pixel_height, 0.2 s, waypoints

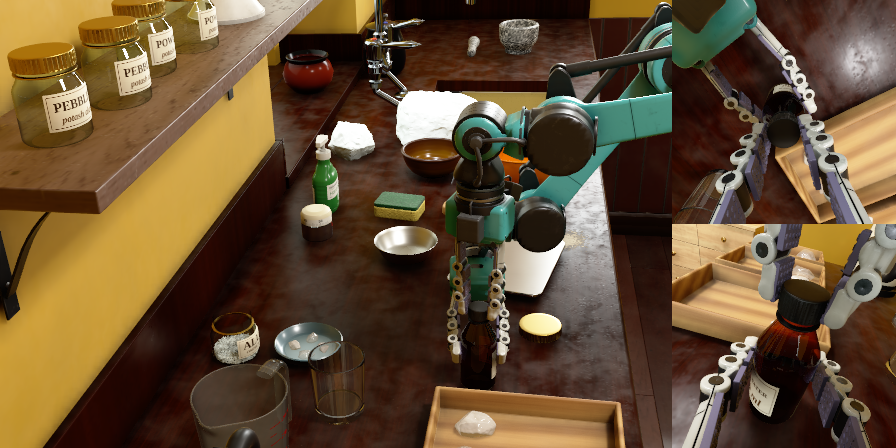R 166 728 1057, -11 34 -93, -99 0 12, 49. L 166 650 1059, 1 100 -1, 88 -1 -48, 29. Camera 789, -3 44 90, 100 6 0

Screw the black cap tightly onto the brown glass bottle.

R478348062500500500491 L478302138501538500490
